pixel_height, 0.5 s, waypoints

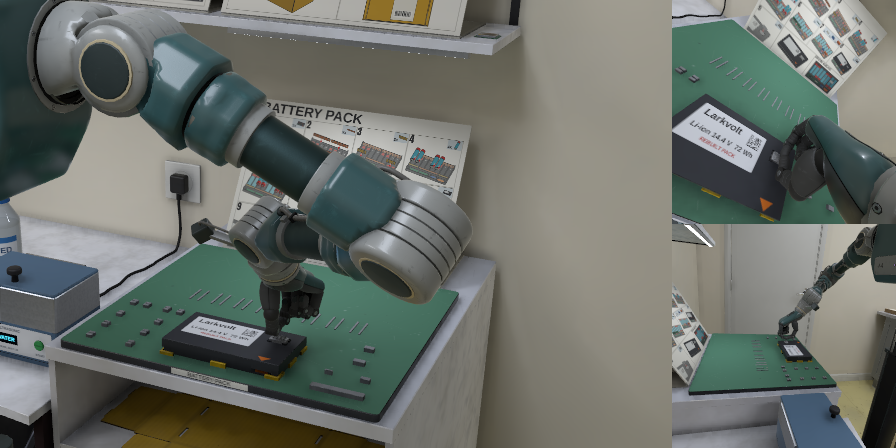R -54 631 1250, -4 100 0, 38 2 93, 0, tips 17 41 106, 20 50 107, 7 45 64, -10 42 57, -22 41 52. Base. Camera 677, 2 34 94, 100 -4 0

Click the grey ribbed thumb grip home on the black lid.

R280299100500500500518t499483501i497520501m500498510r500498509l501498506 B500500500
